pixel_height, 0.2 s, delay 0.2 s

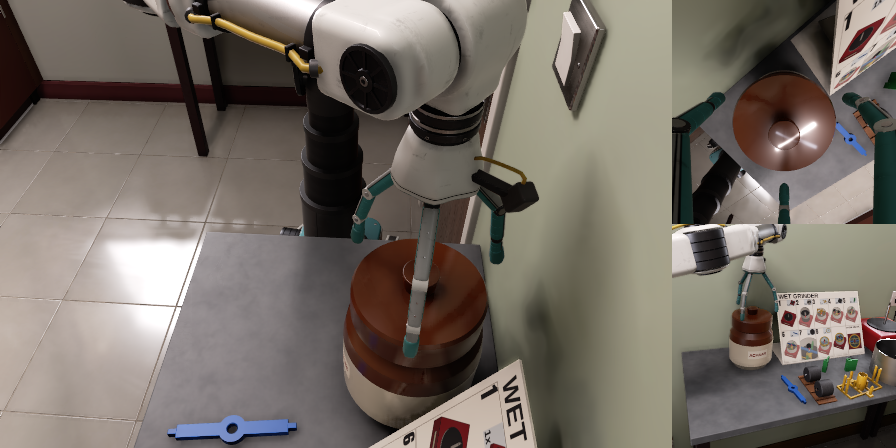R 88 474 378, 0 100 0, -96 0 -30, 174, tips 0 -94 199, 81 47 200, -81 47 200. Camera 703, -1 72 70, 100 2 0

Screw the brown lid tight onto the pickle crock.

R417293197501482500497t500503500i498499500m501499500
